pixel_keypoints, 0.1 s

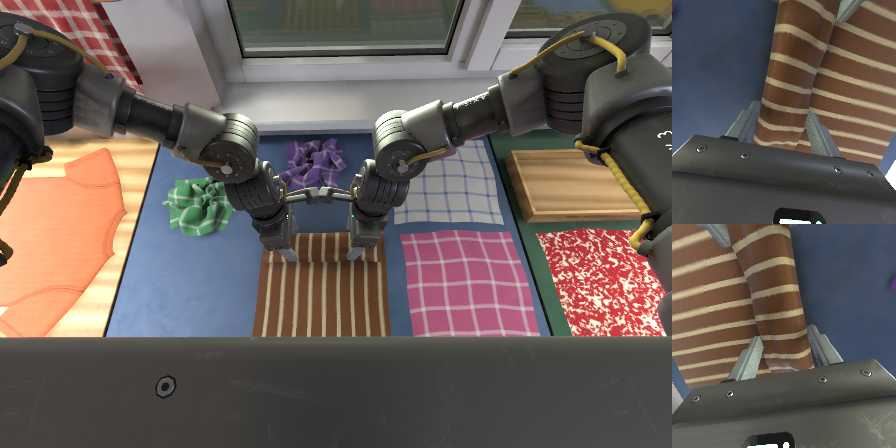R 34 35 727, -21 49 85, -2 -87 50, 63. L -95 38 726, 21 48 85, 2 87 -50, 63. Base. Head 0 62. Camera 1475, 0 -47 -88

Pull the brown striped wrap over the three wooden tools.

R530483514515550512514501512 L437486514455553511457503511 B500500500 E499500
